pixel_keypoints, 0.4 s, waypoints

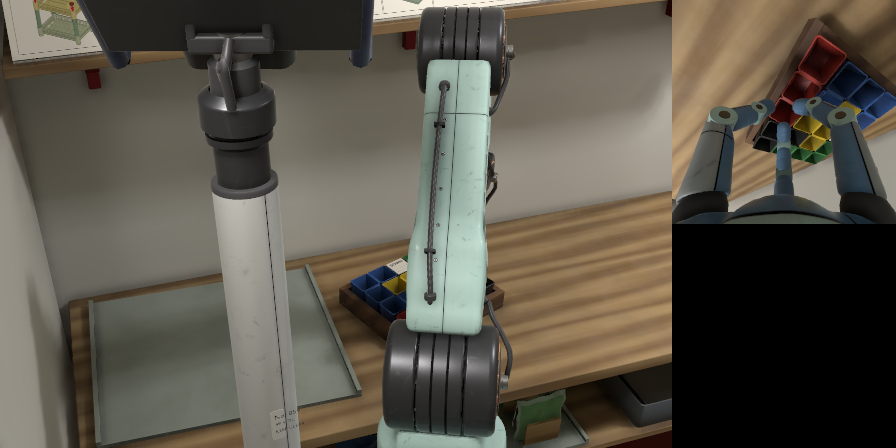R 192 117 1474, -4 79 61, -60 -50 62, 25, tips 0 -20 147, 18 10 147, -18 10 146. Base. Camera 996, -1 -84 -55

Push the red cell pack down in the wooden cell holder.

R615545515615633516599615513t500499500i500500500m500500501 B500500500
